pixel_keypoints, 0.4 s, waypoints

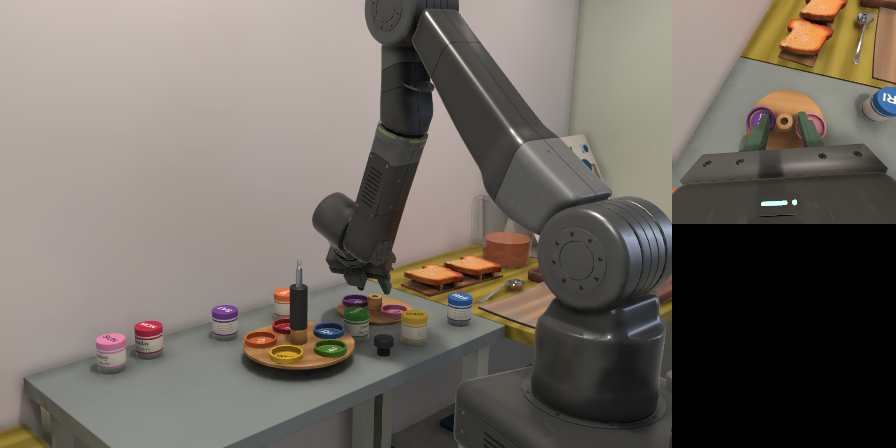R 70 114 1431, 28 53 80, 91 11 -39, 41. Camera 1309, 1 -97 -24

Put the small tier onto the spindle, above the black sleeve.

R522556509524600509553607509
